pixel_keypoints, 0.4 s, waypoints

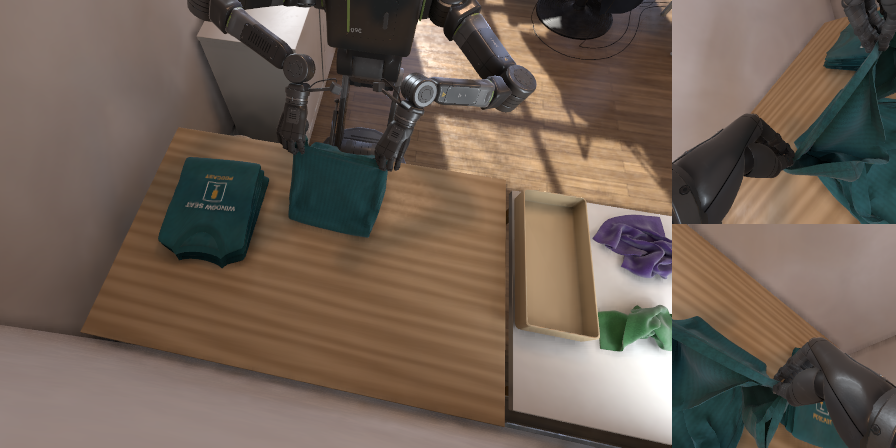R -105 -221 1017, 0 44 90, -24 87 -43, 0, tips 15 36 125, 21 50 125, 2 50 127, -13 47 122, -28 49 109. L 134 -176 995, -1 43 90, 54 -76 37, 0, tips 15 -42 125, 22 -49 125, 3 -50 126, -13 -47 122, -28 -49 110. Base. Camera 1070, -1 -40 -92

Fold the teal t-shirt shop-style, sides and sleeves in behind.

R457348485463387487461395487t505540480i497478489m504486492r500500500l500500500 L552371485547409487543416487t505463480i496521489m502510495r500499500l500500500 B500500500
